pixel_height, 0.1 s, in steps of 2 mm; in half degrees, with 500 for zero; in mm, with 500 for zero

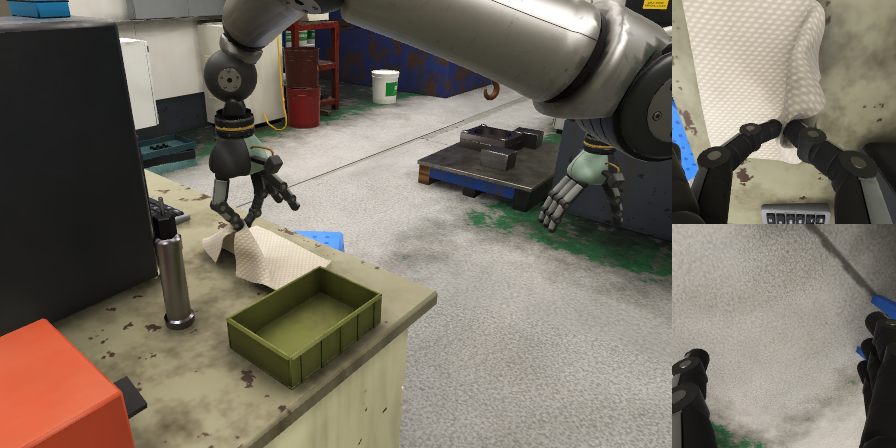R 506 438 936, 0 100 0, -100 0 -7, 126, tips 0 -75 145, 23 74 147, 0 74 147, -23 74 147. L -155 358 762, 0 100 0, -71 0 -70, 1, tips 0 10 145, 23 -94 136, 0 -9 146, -23 -95 135. Camera 1145, 0 43 90, 100 0 0

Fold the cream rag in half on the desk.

R582218354 L252218391500500500499t500499500i500499499m500501500r500499499
